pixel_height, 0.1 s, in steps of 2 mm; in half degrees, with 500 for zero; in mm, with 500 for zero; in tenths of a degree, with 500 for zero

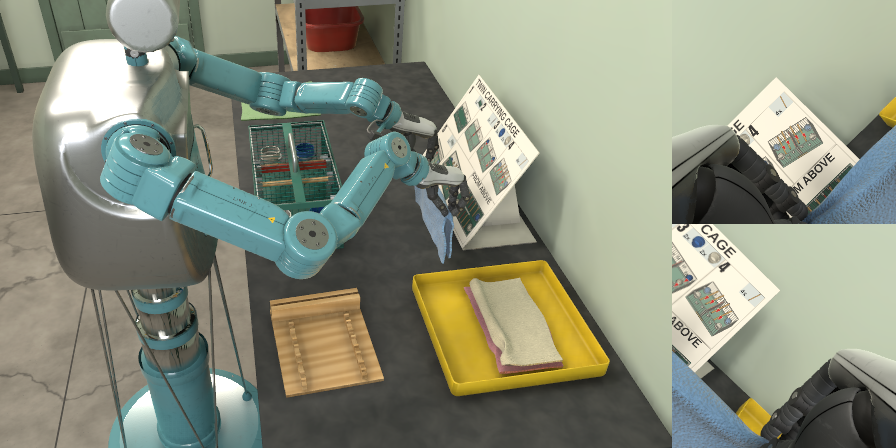R 238 838 1163, 23 97 5, 95 -24 18, 0, tips 15 35 125, 21 50 126, 4 51 124. L 207 839 1356, 24 97 3, -96 24 -12, 0, tips 16 -33 124, 21 -48 125, 5 -46 125. Base. Camera 1855, 0 60 80, 100 1 0

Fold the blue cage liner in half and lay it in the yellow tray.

R449208509500500500499t504537481i497475487m500491495 L425160508t504465484i497524487m500510494 B500446500
